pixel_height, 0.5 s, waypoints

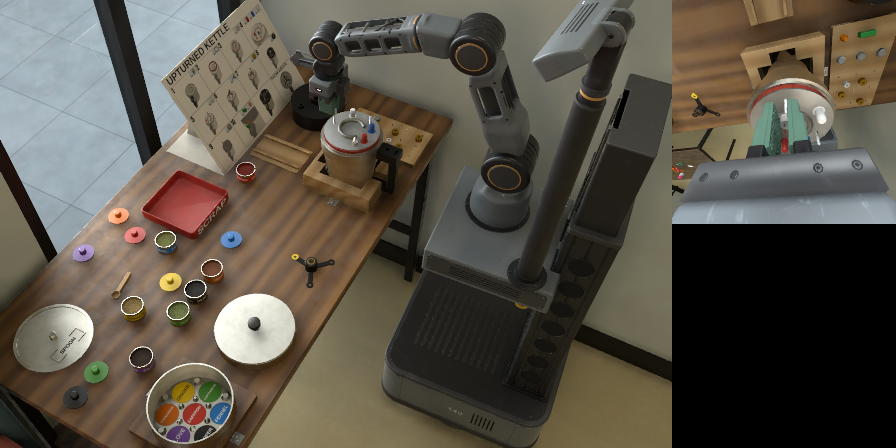R -13 1192 1320, 1 100 0, 48 0 88, 12. Base. Camera 1420, 0 78 62, 100 0 0

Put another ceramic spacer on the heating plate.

R328107222500500500488 B501500500
